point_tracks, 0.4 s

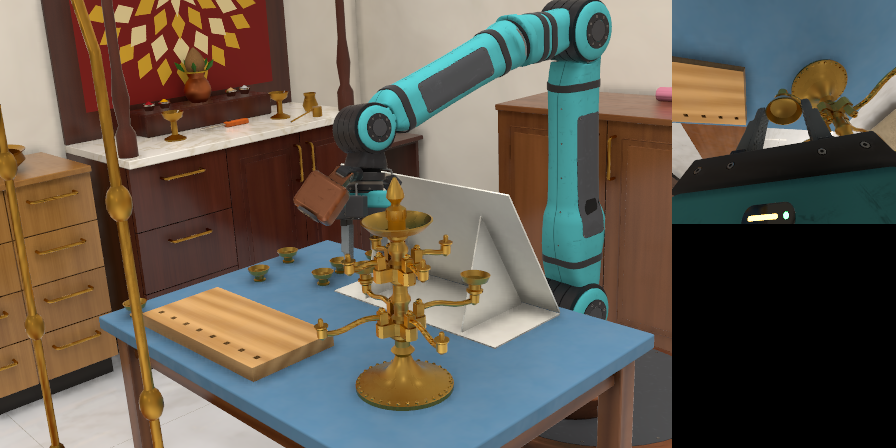R 48 65 1408, 0 100 5, 91 2 -41, 47. Base. Camera 642, -7 -95 -29
0: (363.4, 190.1, 1.402)
1: (345.3, 261.0, 1.421)
2: (382.2, 262.4, 1.394)
base: (0.000, 0.000, 0.000)

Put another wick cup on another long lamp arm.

0: (363.9, 192.0, 1.403)
1: (348.5, 262.9, 1.420)
2: (379.8, 264.1, 1.397)
